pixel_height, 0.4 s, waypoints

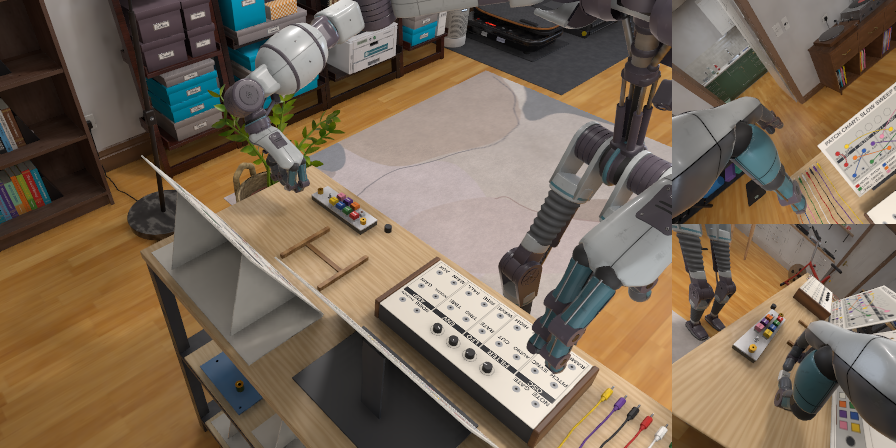R -130 875 1140, -1 100 -1, 73 0 -68, 4, tips 24 41 133, 27 73 135, 9 56 78. L 263 452 370, 0 100 0, 86 0 51, 119, tips 22 14 152, 30 -130 154, 6 -130 154. Base. Camera 936, -1 66 75, 100 1 0

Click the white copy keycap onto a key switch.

R315187079501430499496t501506497i501493497m500500500 L595316483 B500500500
